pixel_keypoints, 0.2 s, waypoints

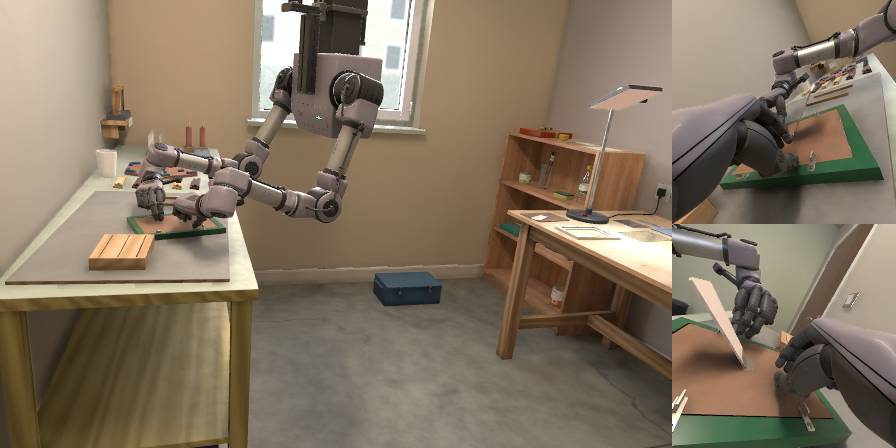R -528 -21 1498, 23 95 -23, 16 -26 -95, 6, tips 16 41 122, 22 61 126, 5 61 125, -11 40 66, -27 38 60. L -423 -10 1456, -36 63 69, 66 70 -29, 16, tips 18 -31 125, 22 -61 125, 5 -62 125, -11 -40 66, -27 -38 60. Base. Camera 496, 8 -95 -29

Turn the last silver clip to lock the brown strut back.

R320440503327499517323490492t487460502i500501499m500500499r500500500l500499499 L349455471346502473340492471t497499500i500500500m500500500r500500500l500500500 B500500500
